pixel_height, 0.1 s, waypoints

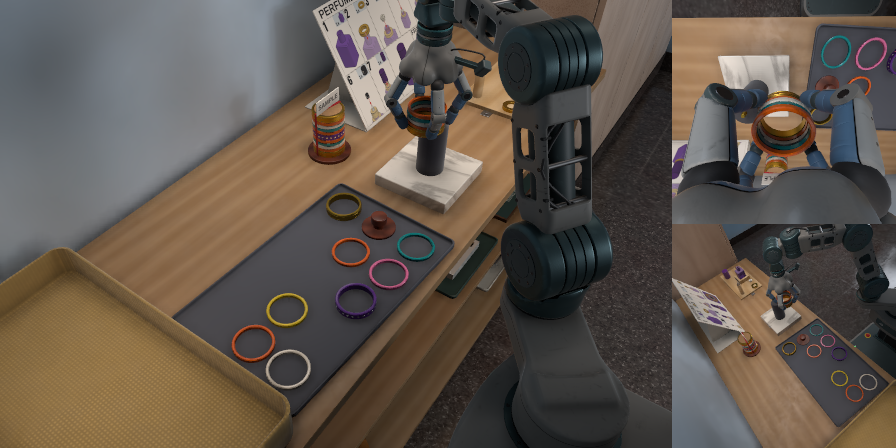R 155 641 948, 0 100 -1, -99 0 -14, 65, tips 0 -42 157, 41 0 157, 0 42 157, -43 0 157. Base. Camera 843, -1 69 72, 100 2 0

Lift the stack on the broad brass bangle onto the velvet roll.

R437108202500500500485t500508498i489500497m502488497r513500497 B500500500
